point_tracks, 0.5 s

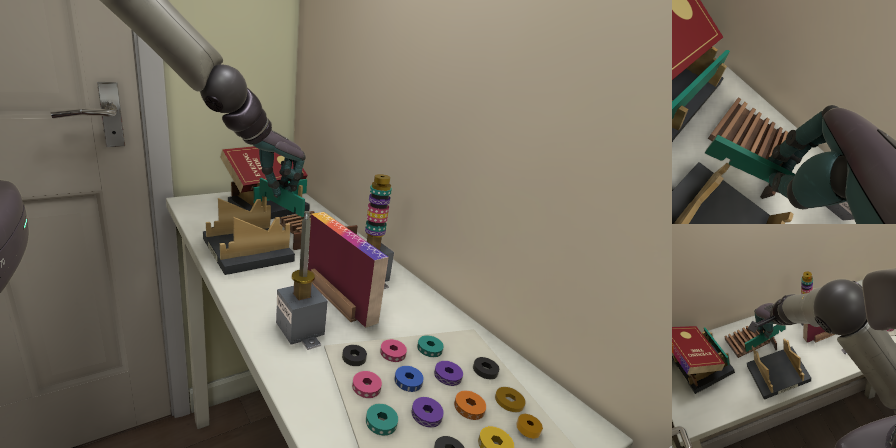R -113 -71 862, -4 90 44, 80 -24 55, 0, tips 15 39 124, 25 53 126, 7 55 125, -10 42 56, -22 42 51. Camera 414, 8 -91 -40
0: (278.9, 130.3, 0.809)
1: (275.7, 189.5, 0.857)
2: (284.3, 187.6, 0.868)
3: (0.015, 0.039, 0.124)
4: (0.025, 0.053, 0.126)
5: (0.007, 0.055, 0.125)
6: (-0.010, 0.042, 0.056)
7: (-0.022, 0.042, 0.051)

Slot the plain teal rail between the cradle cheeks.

0: (271.1, 137.7, 0.797)
1: (268.5, 197.4, 0.844)
2: (277.8, 195.8, 0.853)
3: (0.017, 0.057, 0.117)
4: (0.022, 0.044, 0.122)
5: (0.006, 0.046, 0.120)
6: (-0.011, 0.042, 0.057)
